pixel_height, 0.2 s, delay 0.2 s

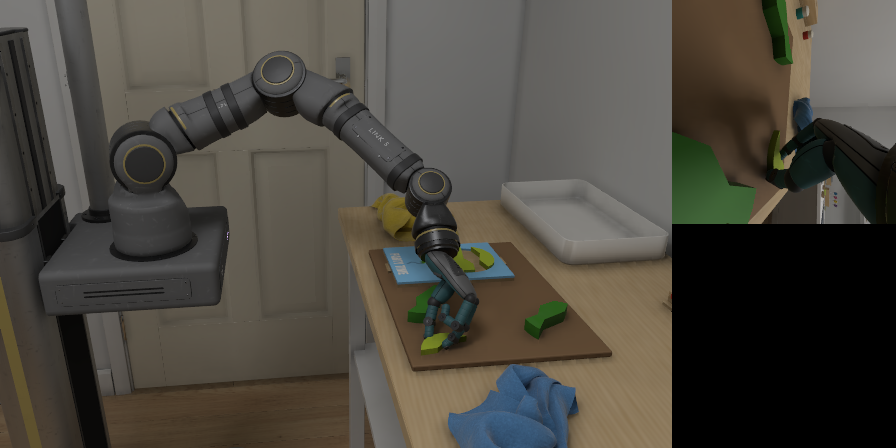R 138 468 736, -42 82 -40, 69 0 -72, 9, tips 12 25 105, 12 55 106, 5 37 60. Base. Camera 490, 0 37 93, 100 1 0

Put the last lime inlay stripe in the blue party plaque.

R438330030500500500491t501514496i502484495m500500495 B500500500
